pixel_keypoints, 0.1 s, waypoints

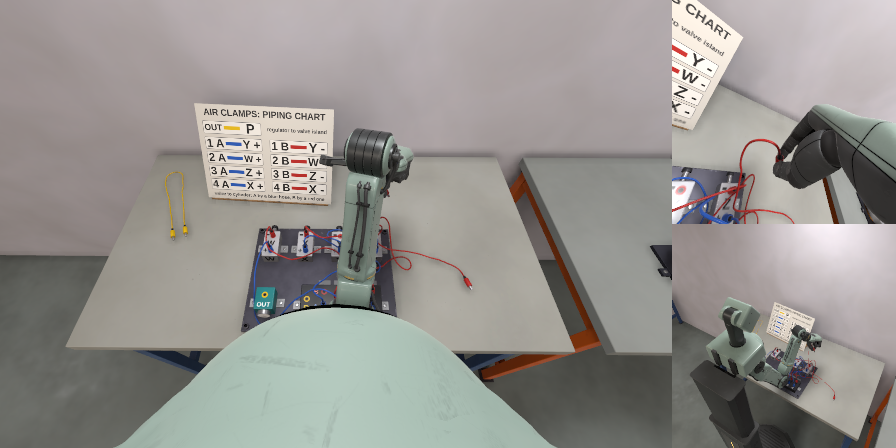R 121 -89 741, 13 56 82, 43 -78 46, 0, tips 19 44 148, 21 70 150, 8 54 76, -13 51 67. Base. Head 0 56. Camera 811, 0 -56 -83

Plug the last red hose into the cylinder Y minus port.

R543401503529455507533444513t502520493i503480492m500500500r500500500 B501500500 E499500
